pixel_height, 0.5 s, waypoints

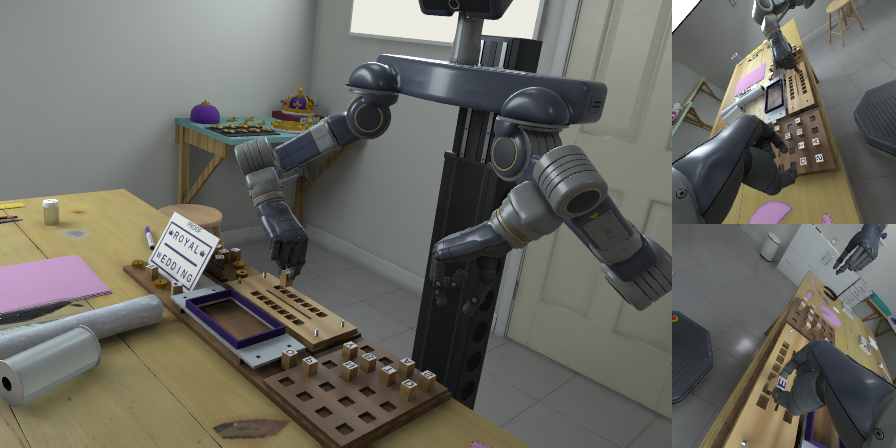R -50 454 1037, -1 100 0, 67 0 -74, 5, tips 15 33 124, 16 61 125, 7 44 65, -10 42 57, -22 41 53. L 209 345 738, 0 100 0, 86 0 -51, 13, tips 15 -27 124, 15 -66 125, 6 -43 74, -10 -40 66, -22 -39 60. Base. Camera 530, 3 32 95, 99 -10 0

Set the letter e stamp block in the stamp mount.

R286274067500500500495t501506498i501494498m500500501r500500500l501500501 L454300185t500500500i500500500m500500501r500500501l501500501 B500500500
